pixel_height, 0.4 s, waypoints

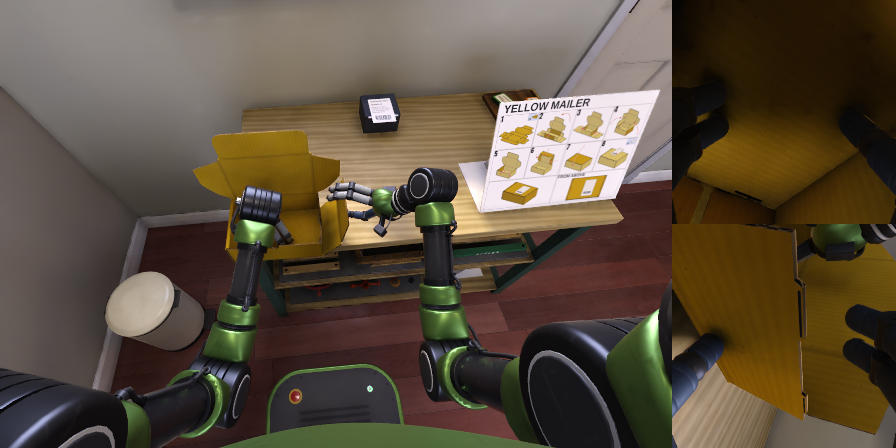R 11 630 435, -92 32 23, -34 -94 -3, 76, tips 0 -48 146, 12 46 147, -12 45 147. L -161 739 424, 14 99 7, -58 3 82, 70, tips 0 44 145, 12 -43 146, -12 -43 147. Base. Head -5 59. Camera 759, 0 86 51, 100 0 0

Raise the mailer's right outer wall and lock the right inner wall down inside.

R346209103497501533499t500501500i500500501m500500500 L277231008499500500501t500501500i500500500m500500500 B500500500
